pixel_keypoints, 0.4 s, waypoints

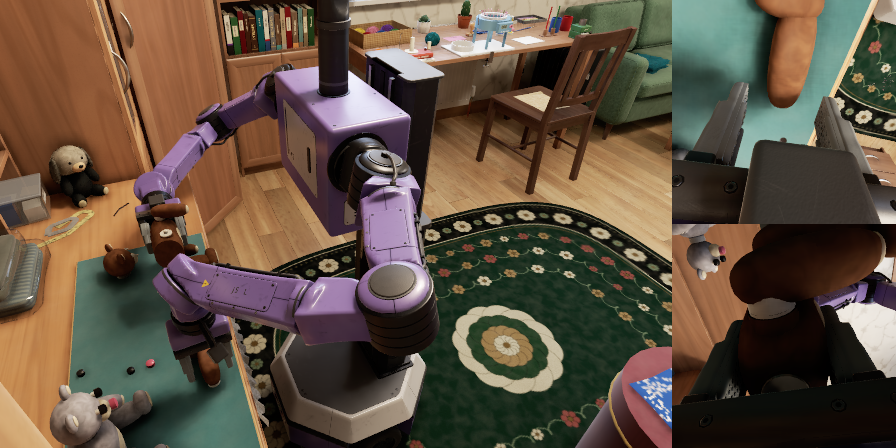R -348 35 913, 42 55 -73, 91 -24 34, 56. L -230 256 808, 0 79 61, 90 -27 35, 58. Base. Camera 757, 0 -79 -61

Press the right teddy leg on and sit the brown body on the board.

R324479500314530502348518498 L365664531397713527356738527 B500500500
